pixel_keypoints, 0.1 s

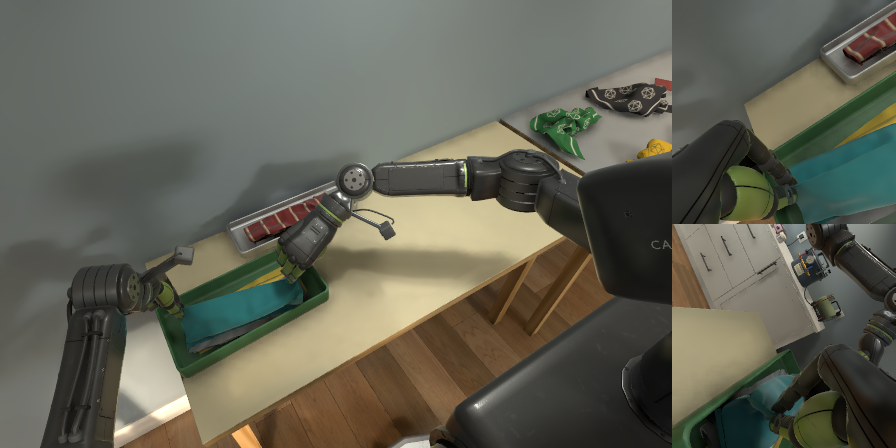R -85 103 784, -42 64 64, -48 44 -76, 0, tips 12 39 125, 17 50 125, 7 45 63, -10 43 56, -22 41 51. L -289 158 734, 25 69 68, 47 53 -71, 0, tips 13 -43 125, 18 -52 126, 7 -45 63, -10 -43 56, -22 -42 51. Base. Camera 1515, -2 -68 -74

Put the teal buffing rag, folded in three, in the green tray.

R478516512458570509452578509t503514496i502487496m500499501r500500500l501499500 L306562516344629512342618512t503487496i501514494m500500500r500501500l501501500 B500500500
